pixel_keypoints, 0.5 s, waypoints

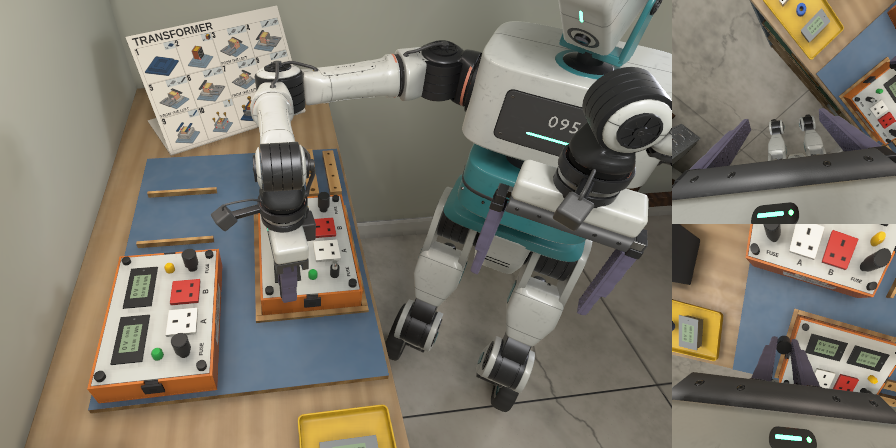R -83 107 780, -4 70 71, -26 -69 67, 25. L 256 76 605, -4 70 72, -89 -35 29, 128. Base. Camera 771, 4 -70 -72

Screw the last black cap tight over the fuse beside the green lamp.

R495459542497543546488524532 L728489500637553500750618500
